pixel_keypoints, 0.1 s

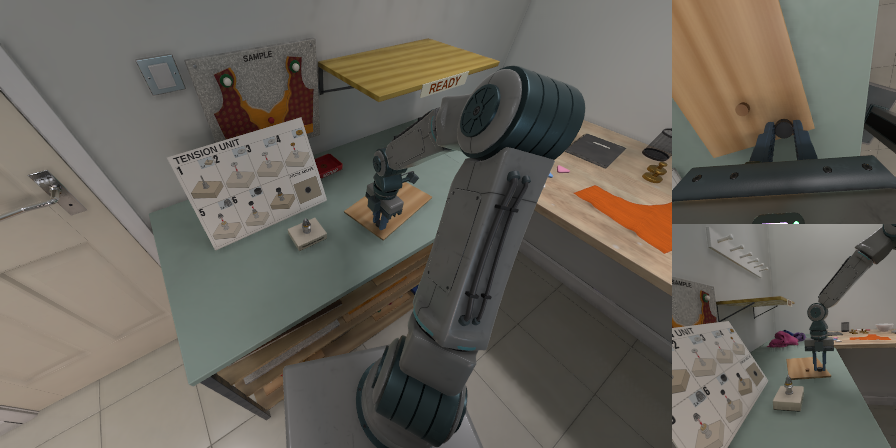R 134 -5 816, 0 67 75, 51 64 -57, 23. Base. Camera 641, 0 -67 -75

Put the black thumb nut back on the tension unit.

R544440465536481466543492472 B500500500
